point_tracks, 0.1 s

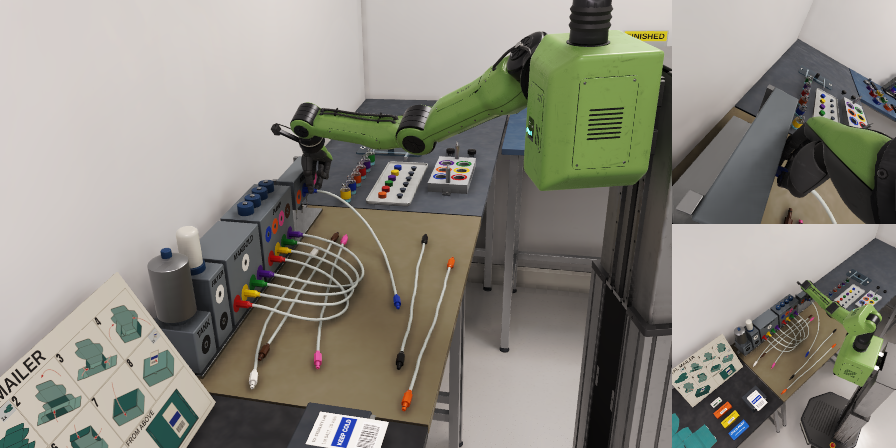R -66 -96 1909, -10 94 31, 37 -25 89, 6, tips 10 38 123, 24 59 126, 5 58 126, -10 43 56. Base. Camera 1720, -6 -90 -43
0: (314.3, 142.1, 1.871)
1: (308.0, 187.7, 1.897)
2: (311.9, 185.6, 1.920)
3: (0.010, 0.038, 0.123)
4: (0.024, 0.059, 0.126)
5: (0.005, 0.058, 0.126)
6: (-0.010, 0.043, 0.056)
base: (0.000, 0.000, 0.000)

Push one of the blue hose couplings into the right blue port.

0: (312.9, 141.1, 1.870)
1: (307.0, 186.4, 1.899)
2: (309.9, 184.8, 1.917)
3: (0.017, 0.058, 0.114)
4: (0.021, 0.049, 0.121)
5: (0.006, 0.049, 0.120)
6: (-0.010, 0.041, 0.061)
base: (0.000, 0.000, 0.002)
